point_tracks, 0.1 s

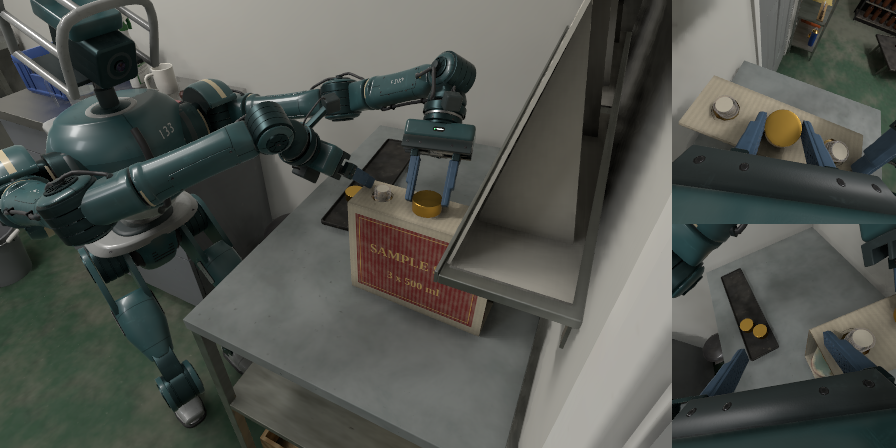R 16 -98 815, 55 21 81, 72 38 -58, 105. L 150 -45 717, -20 98 -5, -93 -18 32, 48. Base. Camera 656, -6 -78 -63
0: (304.7, 148.1, 0.718)
1: (320.0, 160.5, 0.852)
2: (369.1, 181.2, 0.779)
10: (440.7, 125.0, 0.723)
11: (406.3, 192.4, 0.728)
12: (447.6, 198.9, 0.706)
base: (0.000, 0.000, 0.000)

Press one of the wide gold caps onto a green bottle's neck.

0: (306.0, 149.5, 0.719)
1: (320.4, 161.5, 0.853)
2: (369.5, 183.1, 0.781)
10: (441.8, 124.8, 0.721)
11: (410.0, 192.9, 0.725)
12: (445.5, 198.6, 0.707)
